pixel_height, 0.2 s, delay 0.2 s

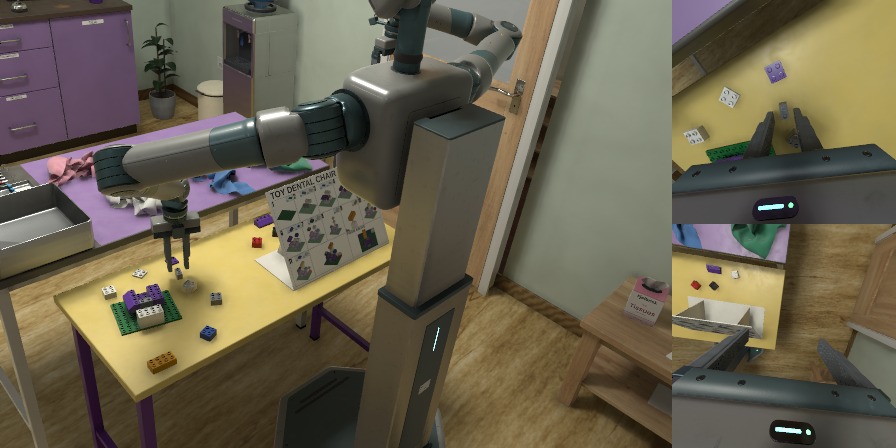R 230 668 1892, 0 100 0, 72 0 69, 128. L -360 1091 1416, 0 100 -1, 91 0 41, 36. Base. Camera 1134, 5 54 84, 100 -9 0

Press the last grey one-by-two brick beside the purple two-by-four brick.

R386087466500500500500 L177267033500494500500 B500500500
